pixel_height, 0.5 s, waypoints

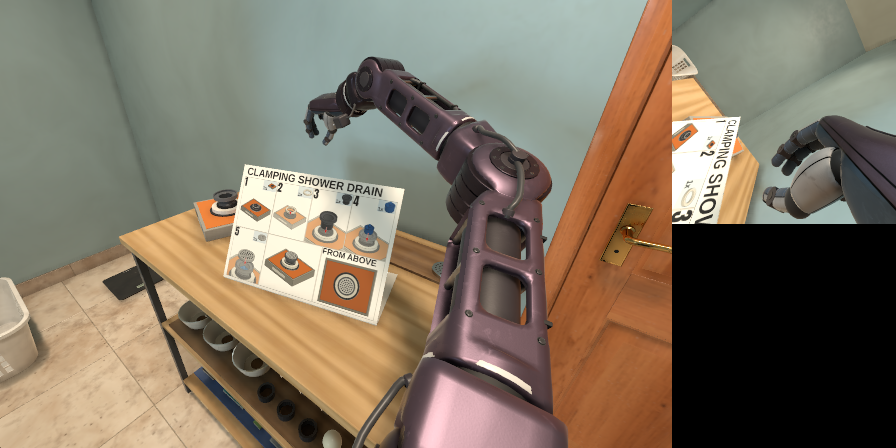R -34 160 669, -14 87 46, -74 -40 53, 20, tips 13 23 105, 20 56 105, 5 56 105, -8 34 56, -18 33 50. Base. Head -62 29. Camera 525, 0 49 87, 100 0 0

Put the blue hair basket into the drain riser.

R320135365500500500501t500500500i500500500m500500500r500500500l500500500 B405471534
